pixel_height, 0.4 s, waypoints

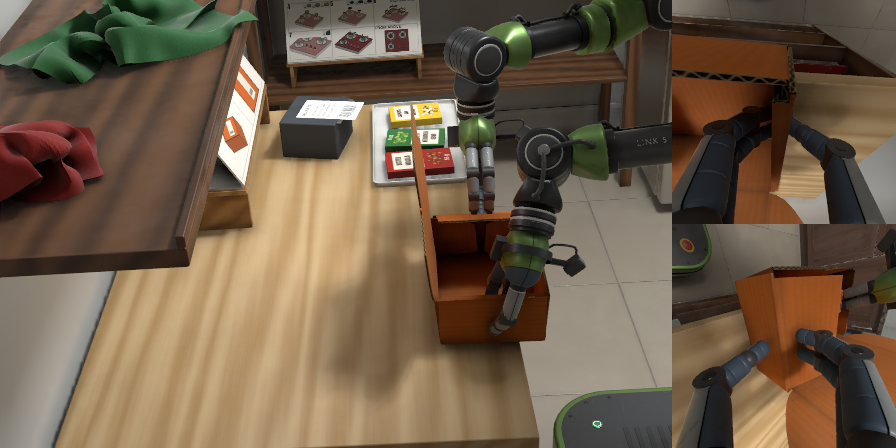R 155 829 1375, -4 70 -71, -4 -71 -70, 29, tips 0 -25 146, 12 21 146, -12 21 146. L 149 877 1143, -31 95 0, -5 -2 -100, 3, tips 0 6 144, 12 -14 146, -12 -14 146. Base. Camera 912, -4 52 85, 100 8 0

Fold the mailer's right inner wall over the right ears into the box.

R480217072552500497503t500500500i500504501m500503501 L495322036500500500497t500473482i500523489m500524489 B500500500
